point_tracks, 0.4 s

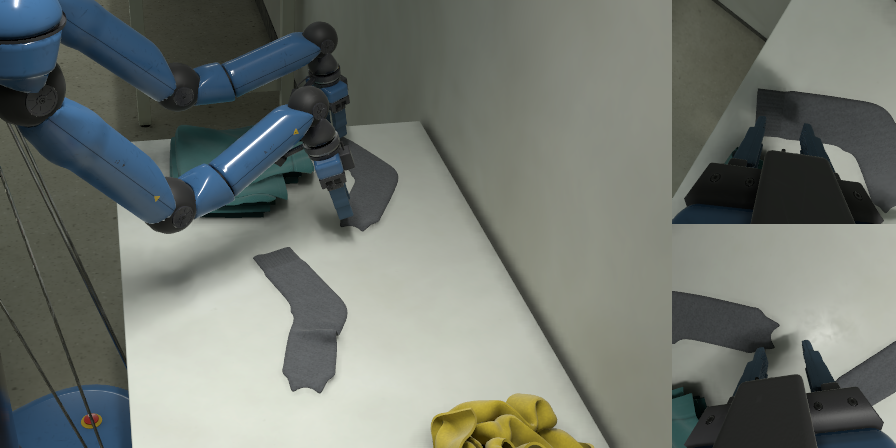R 14 -40 1969, 29 78 55, 10 55 -83, 50. L -8 -219 2267, 11 75 65, 60 47 -65, 50. Base. Camera 1965, 4 -83 -56
0: (324.1, 151.9, 1.903)
1: (340.4, 192.9, 1.998)
2: (344.0, 212.3, 1.940)
10: (324.9, 80.2, 2.190)
11: (340.7, 131.8, 2.245)
12: (322.2, 119.2, 2.290)
base: (0.000, 0.000, 0.000)

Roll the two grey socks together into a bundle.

0: (340.8, 148.8, 1.964)
1: (354.8, 189.1, 2.059)
2: (358.1, 207.9, 2.001)
10: (328.9, 82.8, 2.200)
11: (343.7, 134.7, 2.253)
12: (324.7, 122.4, 2.298)
